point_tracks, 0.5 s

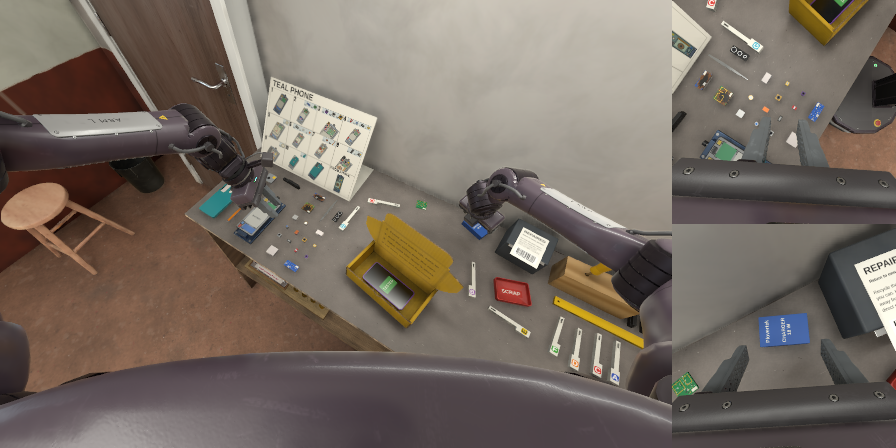R 436 -13 828, 41 23 88, 57 70 -44, 82. L -164 -44 718, 42 52 74, -9 84 -54, 29. Base. Head 0 57. Camera 1580, 0 -54 -84
0: (480.4, 207.8, 0.722)
1: (464.8, 207.7, 0.851)
2: (491.4, 230.6, 0.806)
10: (242.5, 177.4, 0.629)
11: (271.1, 214.1, 0.705)
12: (275.0, 199.2, 0.732)
base: (0.000, 0.000, 0.000)
head: (0.000, 1.000)

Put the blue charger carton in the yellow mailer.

0: (477.4, 214.4, 0.774)
1: (462.1, 212.0, 0.905)
2: (489.7, 236.2, 0.855)
10: (242.5, 177.3, 0.629)
11: (271.1, 214.1, 0.705)
12: (275.0, 199.1, 0.732)
head: (0.002, 1.000)
